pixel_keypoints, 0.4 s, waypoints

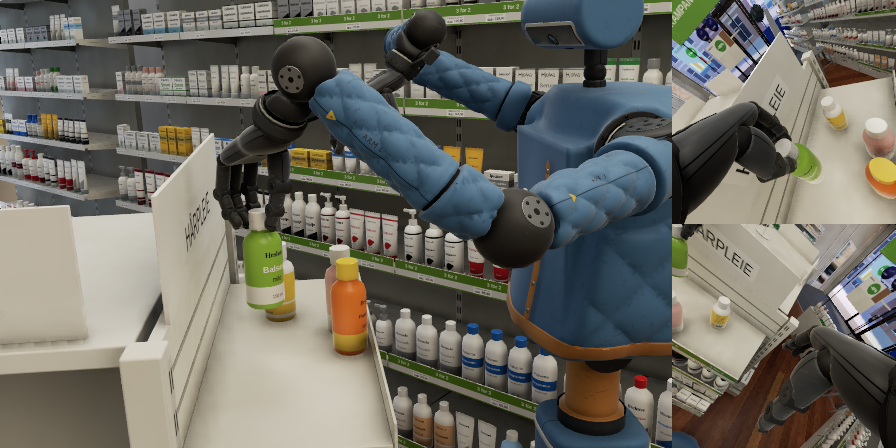R 63 -142 1265, 5 97 26, -100 5 -1, 96, tips 17 -13 122, 29 106 123, 6 107 125, -18 107 121. L -98 -10 918, 1 96 29, 72 19 -66, 20, tips 17 -29 124, 25 -66 125, 6 -64 125, -14 -59 121. Camera 426, -5 -97 -26

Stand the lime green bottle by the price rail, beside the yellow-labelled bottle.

R531279501566378500502383500 L440274551449409555437405543t502486496i499509498m500505498r500500500
